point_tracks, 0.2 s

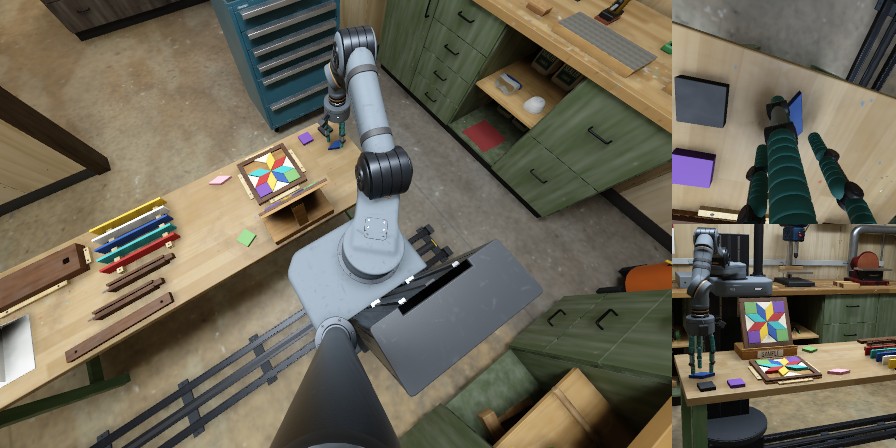R 4 -383 1009, 0 36 93, 100 -5 2, 60. Base. Camera 840, 0 -36 -93
0: (336.1, 116.5, 0.897)
1: (327.0, 138.3, 1.008)
2: (344.7, 137.6, 1.009)
base: (0.000, 0.000, 0.000)

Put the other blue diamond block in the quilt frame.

0: (336.1, 118.1, 0.902)
1: (327.0, 139.7, 1.012)
2: (344.7, 139.0, 1.014)
